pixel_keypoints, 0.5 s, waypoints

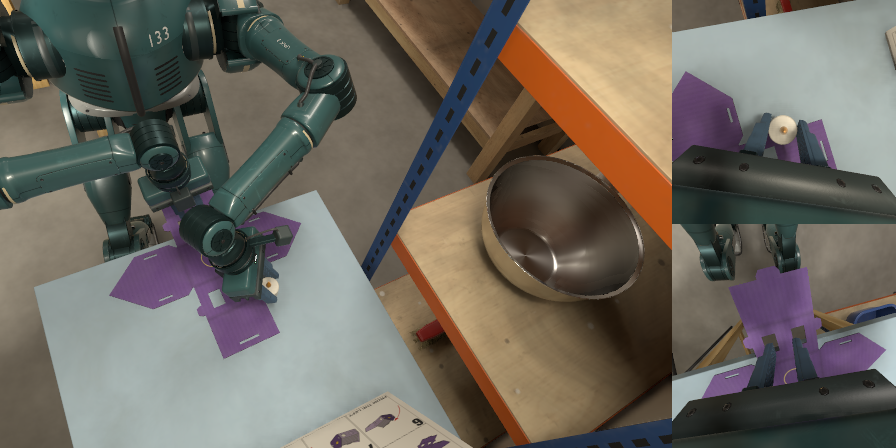R -279 -27 879, -3 44 90, 89 -40 23, 25. L -118 111 822, 31 49 81, 0 86 -51, 36. Base. Camera 824, 16 -50 -85

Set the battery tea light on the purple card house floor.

R279439493328474502343454474 L369524508407577519403542511 B500500500
